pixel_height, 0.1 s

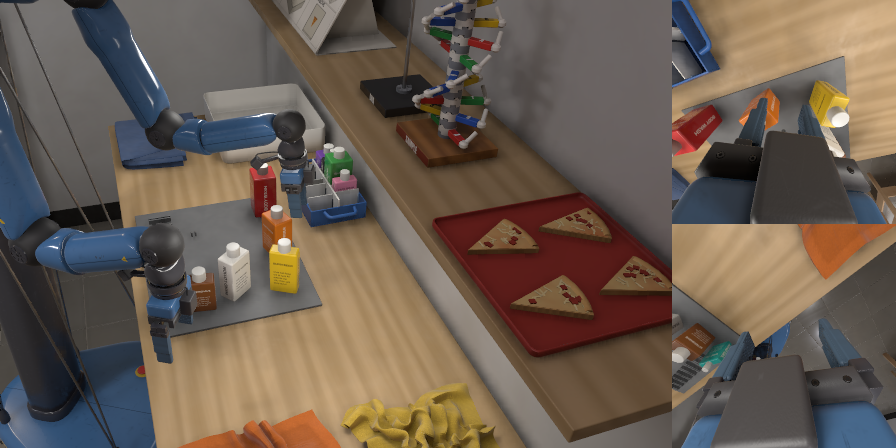R -270 939 896, 0 100 0, -18 0 -98, 94. L -55 942 1348, 10 99 -1, -16 1 -99, 46. Base. Camera 1133, 2 59 81, 100 -4 0

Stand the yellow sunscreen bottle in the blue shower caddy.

R174336195 L291218189501501506500 B500500500
